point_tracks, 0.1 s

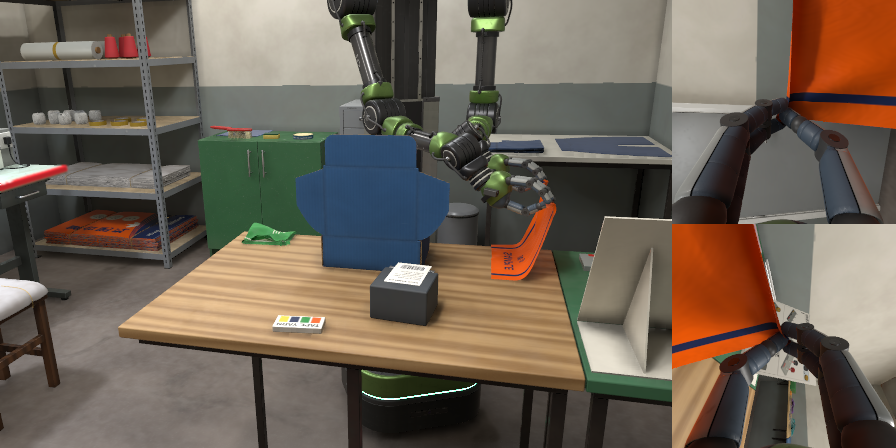R 481 -53 1323, 80 26 -54, 6 -93 -36, 0, tips 0 -4 146, 12 5 147, -12 4 147. L 538 -119 1529, 80 26 -54, -6 93 36, 0, tips 0 3 146, 12 -4 147, -12 -4 147. Base. Camera 1344, -2 -95 -30
0: (495.0, 187.9, 1.388)
1: (543.7, 204.0, 1.327)
2: (545.4, 195.8, 1.320)
3: (0.000, -0.004, 0.146)
4: (0.012, 0.005, 0.147)
5: (-0.012, 0.004, 0.147)
10: (494.6, 168.6, 1.594)
11: (536.8, 181.8, 1.532)
12: (538.3, 174.5, 1.525)
13: (0.000, 0.003, 0.146)
14: (0.012, -0.004, 0.147)
15: (-0.012, -0.004, 0.147)
base: (0.000, 0.000, 0.000)

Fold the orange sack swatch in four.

0: (497.2, 208.1, 1.399)
1: (543.9, 229.6, 1.342)
2: (546.5, 221.7, 1.334)
3: (0.000, 0.011, 0.138)
4: (0.012, -0.007, 0.141)
5: (-0.012, -0.006, 0.142)
10: (496.8, 186.6, 1.604)
11: (537.4, 204.4, 1.547)
12: (539.6, 197.6, 1.539)
13: (0.000, -0.011, 0.138)
14: (0.012, 0.008, 0.142)
15: (-0.012, 0.007, 0.142)
